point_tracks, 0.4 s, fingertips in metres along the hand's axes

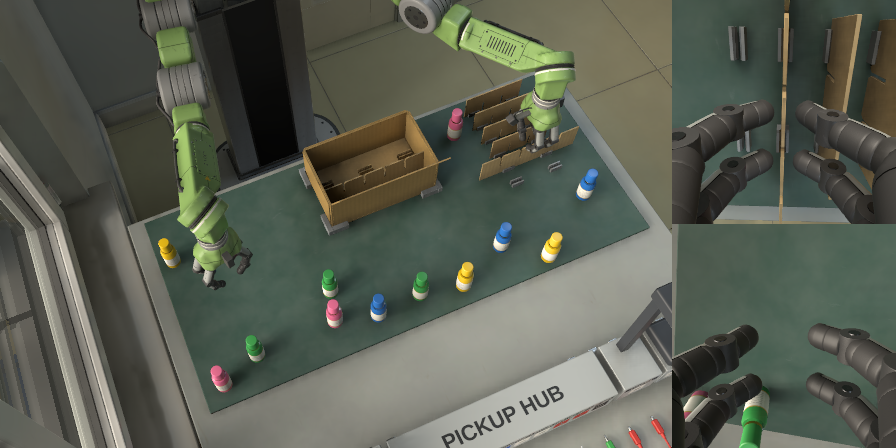R -231 96 1648, 4 47 88, 78 -56 26, 31, tips 19 -23 146, 18 23 147, -18 23 146, -18 -24 147. L 460 -199 1826, 5 47 88, -39 -80 45, 13, tips 18 14 147, 18 -14 146, -18 -15 146, -18 14 146. Base. Camera 1647, -4 -47 -88
0: (215.0, 243.5, 1.542)
1: (215.2, 275.9, 1.641)
2: (235.0, 262.0, 1.655)
3 thumb: (0.019, -0.023, 0.146)
4 index: (0.018, 0.023, 0.147)
5 middle: (-0.018, 0.023, 0.146)
6 ring: (-0.018, -0.024, 0.147)
10: (541.9, 106.4, 1.721)
11: (528.8, 132.2, 1.834)
12: (536.0, 142.9, 1.819)
13 thumb: (0.018, 0.014, 0.147)
14 index: (0.018, -0.014, 0.146)
15 middle: (-0.018, -0.015, 0.146)
16 ring: (-0.018, 0.014, 0.146)
base: (0.000, 0.000, 0.000)

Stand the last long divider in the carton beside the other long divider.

0: (215.0, 243.5, 1.542)
1: (215.2, 276.0, 1.641)
2: (235.1, 261.9, 1.655)
4 index: (0.018, 0.023, 0.146)
6 ring: (-0.018, -0.024, 0.146)
10: (539.9, 112.6, 1.738)
11: (527.1, 137.4, 1.852)
12: (534.2, 148.0, 1.837)
13 thumb: (0.018, 0.014, 0.146)
14 index: (0.018, -0.014, 0.147)
15 middle: (-0.018, -0.014, 0.146)
